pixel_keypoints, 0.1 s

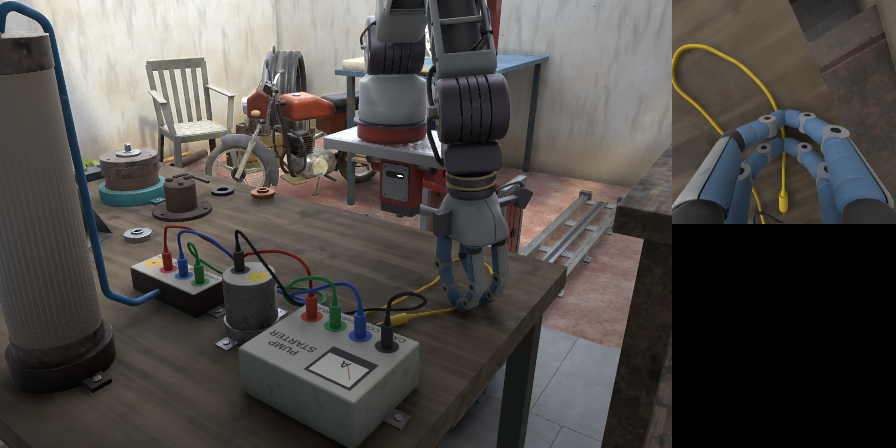R 181 95 767, 10 91 41, 42 33 -84, 0, tips 19 -3 145, 18 6 146, -18 5 146, -18 -5 146. Camera 395, -1 -93 -38

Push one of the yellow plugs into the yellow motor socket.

R653480514648596514657606514t500530478i500456463m500456463r500544463
